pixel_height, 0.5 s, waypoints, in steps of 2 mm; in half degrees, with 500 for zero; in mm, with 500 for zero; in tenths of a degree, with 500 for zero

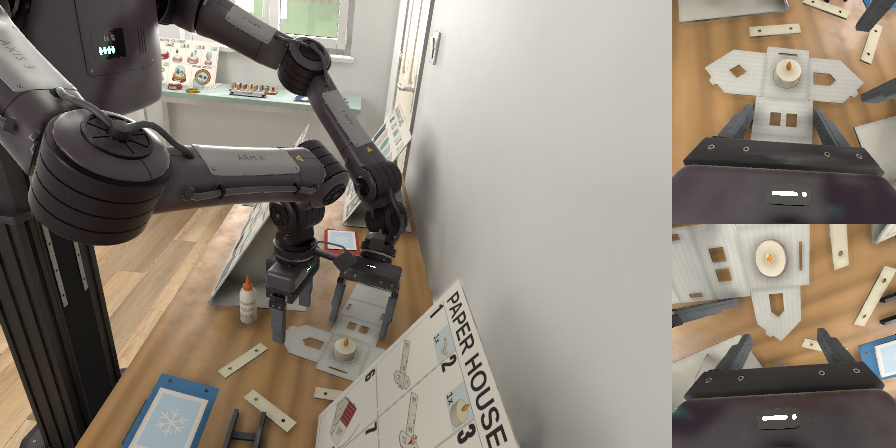R -37 484 573, 0 100 0, -34 0 -94, 94. L 84 523 613, -22 77 -60, -94 0 34, 87. Base. Camera 1280, 4 46 89, 100 -8 0

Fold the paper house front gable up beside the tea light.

R298331379500500500500 L357322378499501500495 B500500500
